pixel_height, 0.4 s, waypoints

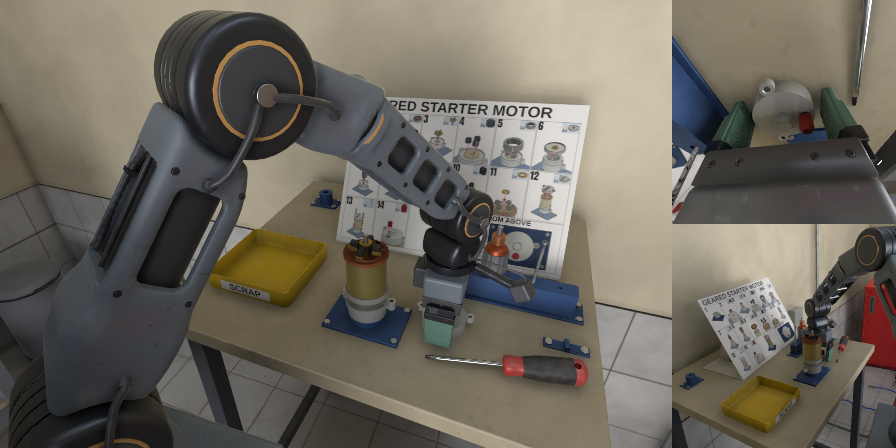R 143 456 468, 0 100 0, -40 0 -91, 82. Base. Camera 471, -3 51 86, 100 6 0

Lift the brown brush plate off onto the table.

R442254131500500500500 B500500500
